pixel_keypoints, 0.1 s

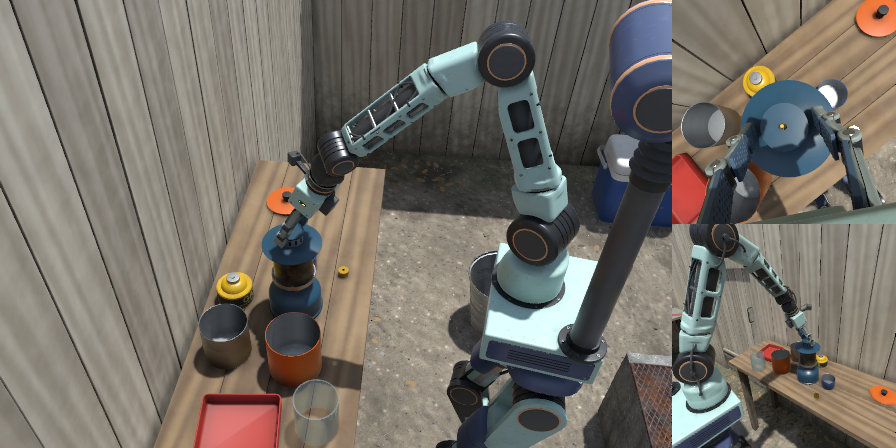R -98 10 1436, -36 52 78, 53 -57 63, 73. Base. Camera 1236, -1 -74 -67

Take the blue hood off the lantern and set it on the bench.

R473463500
